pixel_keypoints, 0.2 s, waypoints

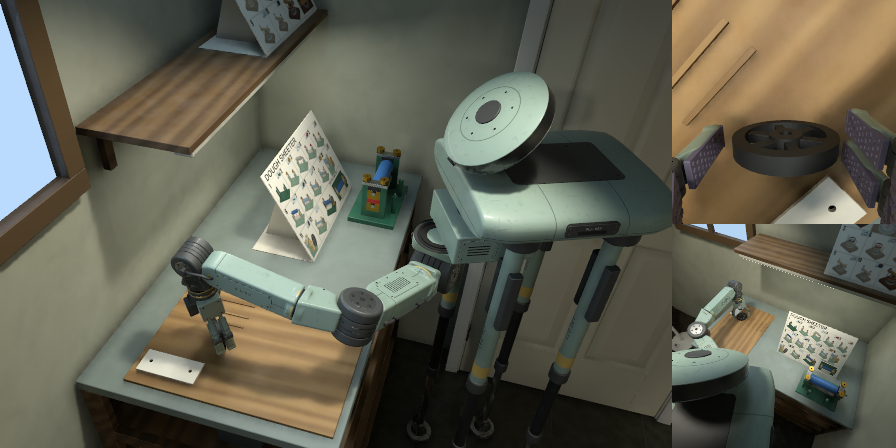R -280 257 1335, 8 75 65, 48 54 -69, 92. Base. Camera 1082, 3 -79 -61

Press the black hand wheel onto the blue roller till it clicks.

R371609500376641494388679506 B500500501
